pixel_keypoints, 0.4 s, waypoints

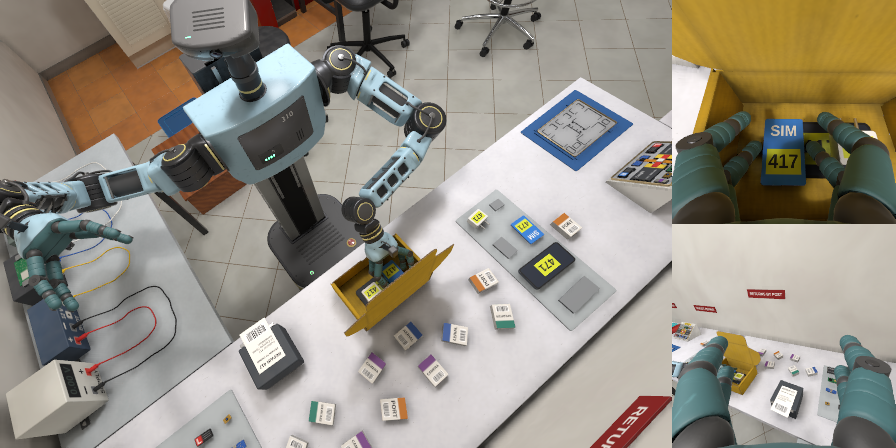R -401 72 562, 86 49 -15, -51 82 -27, 112, tips 19 -66 131, 19 66 131, -19 66 131, -19 -66 131. L 166 139 940, 50 79 37, -79 58 -17, 67, tips 19 42 131, 19 -42 131, -19 -33 133, -19 34 133. Base. Camera 962, -13 -43 -89

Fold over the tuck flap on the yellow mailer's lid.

R203510500283515500227617500 L538509433548576437571549436t500497500i500501500m500492499r500507499 B500500500
